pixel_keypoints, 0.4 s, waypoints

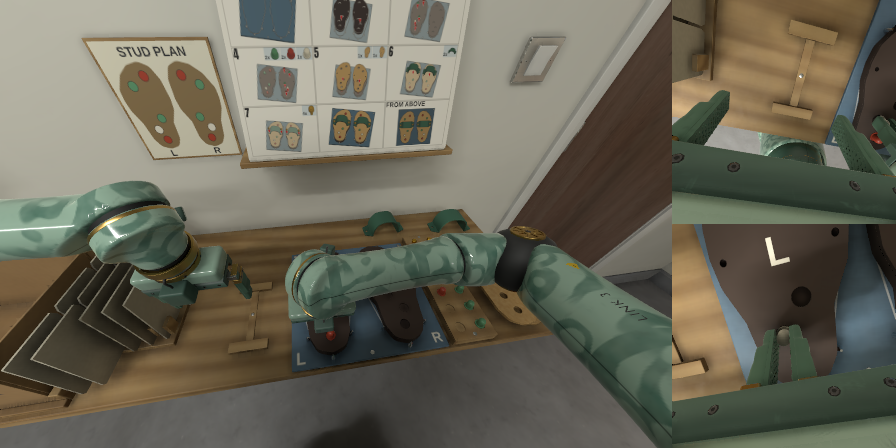R -28 192 477, -3 55 84, 99 -10 10, 13. L -222 130 404, -1 63 77, 99 -11 10, 110. Base. Head 0 43. Camera 507, 0 -74 -68

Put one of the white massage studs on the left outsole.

R486616513481637513491635510 L343555504416598502338614501 B500500499 E495502
